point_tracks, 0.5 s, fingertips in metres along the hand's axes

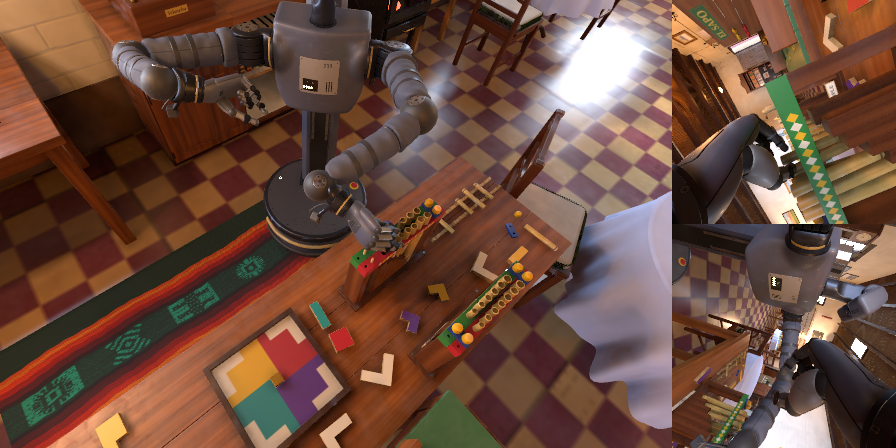R -190 -266 870, 78 58 23, 42 -76 49, 14, tips 15 27 124, 15 67 125, 6 43 74, -10 40 66, -21 39 60. L 145 33 844, 92 13 36, -9 -84 54, 11, tips 15 -29 124, 15 -65 126, 6 -45 66, -10 -42 57, -22 -40 53. Base. Camera 1730, 8 -53 -84
0: (215.7, 81.9, 0.843)
1: (254.0, 119.0, 0.862)
2: (261.2, 110.6, 0.879)
3 thumb: (0.015, 0.027, 0.124)
4 index: (0.015, 0.067, 0.125)
5 middle: (0.006, 0.043, 0.074)
6 ring: (-0.010, 0.040, 0.066)
7 little: (-0.021, 0.039, 0.060)
10: (350.1, 230.5, 0.801)
11: (394.8, 231.1, 0.853)
12: (397.1, 242.4, 0.836)
13 thumb: (0.015, -0.029, 0.124)
14 index: (0.015, -0.065, 0.126)
15 middle: (0.006, -0.045, 0.066)
16 ring: (-0.010, -0.042, 0.057)
17 little: (-0.022, -0.040, 0.053)
base: (0.000, 0.000, 0.000)

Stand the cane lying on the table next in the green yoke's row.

0: (215.7, 81.9, 0.843)
1: (254.0, 119.0, 0.862)
2: (261.3, 110.6, 0.879)
3 thumb: (0.015, 0.026, 0.124)
5 middle: (0.006, 0.044, 0.074)
7 little: (-0.021, 0.039, 0.059)
10: (360.6, 219.8, 0.770)
11: (404.2, 220.0, 0.829)
12: (408.4, 232.9, 0.808)
13 thumb: (0.015, -0.024, 0.124)
14 index: (0.015, -0.069, 0.125)
15 middle: (0.006, -0.043, 0.074)
16 ring: (-0.010, -0.040, 0.066)
17 little: (-0.021, -0.040, 0.058)
